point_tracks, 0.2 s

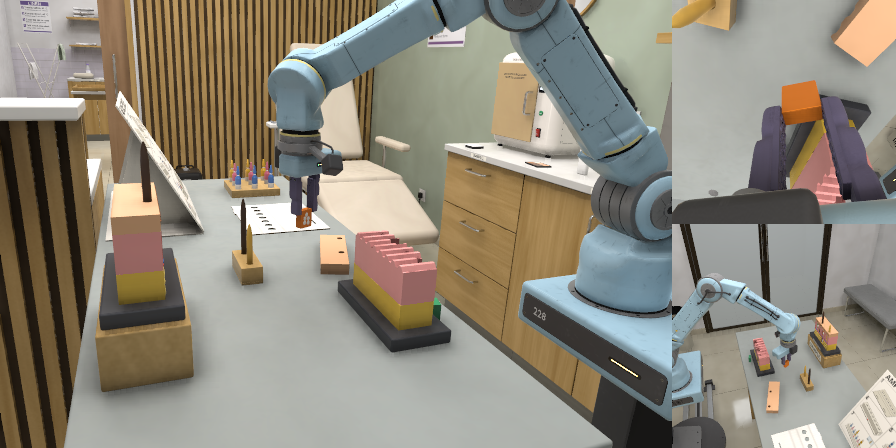R -60 -28 855, -4 95 29, 68 -19 71, 24. Camera 360, 3 -95 -30
0: (299.4, 130.8, 0.819)
1: (287.8, 207.9, 0.839)
2: (307.7, 203.3, 0.870)

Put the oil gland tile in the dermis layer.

0: (320.6, 116.6, 0.791)
1: (313.3, 197.1, 0.810)
2: (324.1, 192.1, 0.843)
